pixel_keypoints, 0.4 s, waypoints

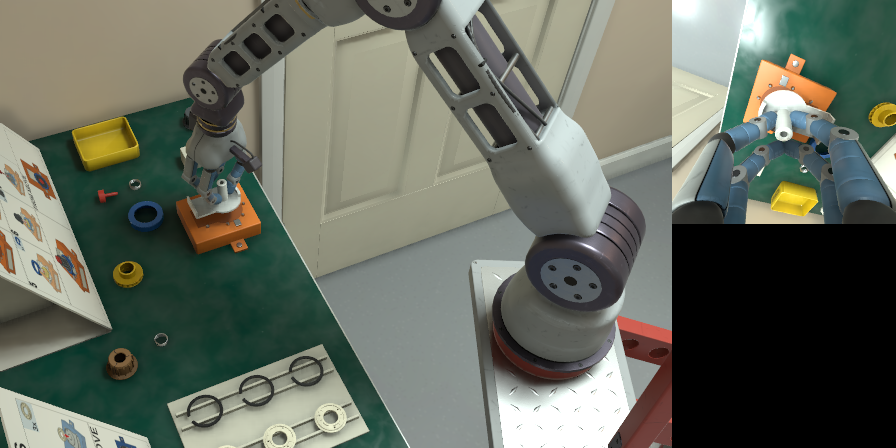R -199 -63 1439, -13 59 80, -64 57 -52, 10, tips 18 -13 146, 18 13 146, -18 5 143, -18 -6 143. Camera 1165, 6 -63 -77

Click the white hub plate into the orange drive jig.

R381380514385445511376454515t500513495i500481492m500489495r500510496
